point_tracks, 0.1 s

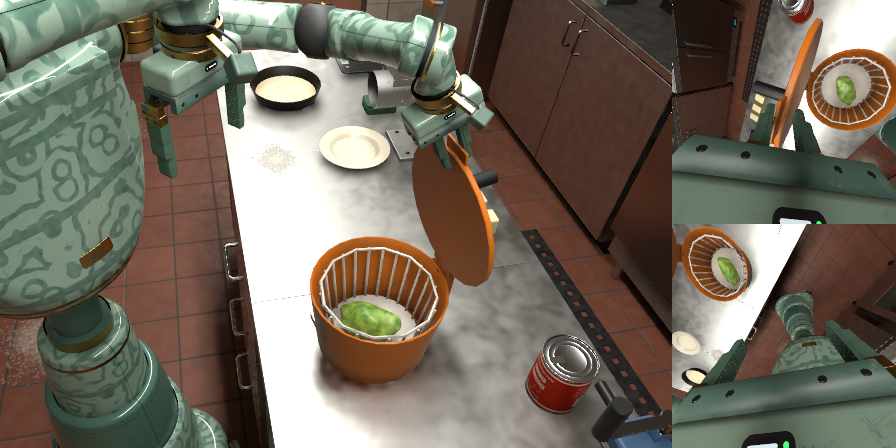R -158 -100 706, -6 72 70, -53 57 -63, 110. L 187 -109 928, 33 56 76, -87 50 1, 26. Camera 1905, 5 -72 -69
0: (191.2, 46.5, 0.623)
1: (237.0, 114.5, 0.747)
2: (163.9, 166.9, 0.665)
10: (438.7, 98.5, 0.837)
11: (441.3, 161.1, 0.928)
12: (466.8, 146.3, 0.928)

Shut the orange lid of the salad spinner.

0: (191.2, 46.6, 0.623)
1: (237.1, 114.6, 0.747)
2: (164.1, 167.0, 0.665)
10: (417.2, 107.4, 0.833)
11: (413.4, 172.2, 0.921)
12: (437.9, 160.8, 0.925)
